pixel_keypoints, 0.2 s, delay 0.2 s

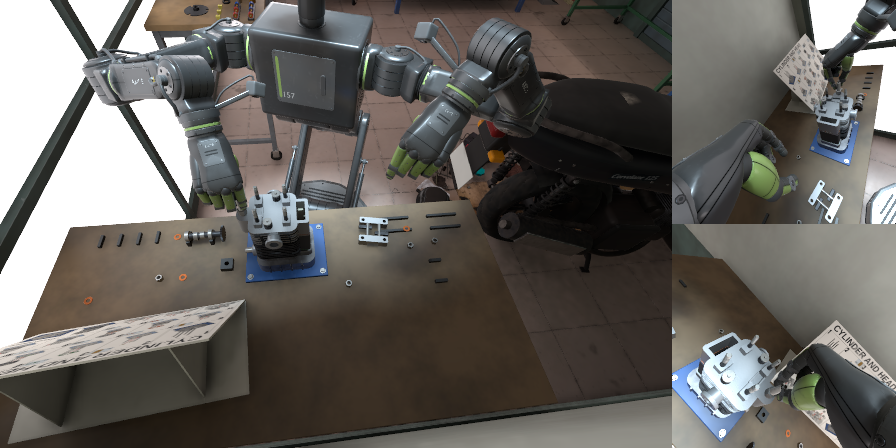R -188 -41 599, -4 56 83, 37 78 -51, 0, tips 9 40 125, 22 53 126, 6 45 70, -10 42 62, -21 40 56. L 112 -105 565, -25 42 87, 55 -68 48, 17, tips 15 -24 125, 15 -69 125, 6 -43 75, -10 -40 66, -21 -39 60. Base. Camera 1498, 3 -55 -83

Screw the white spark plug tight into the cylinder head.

R385398501401461501403473501t513514494i497486493m500500499l500500499 L594342500566402502554422498t500499499i500500500m500500500r500500500l500500500 B500500500
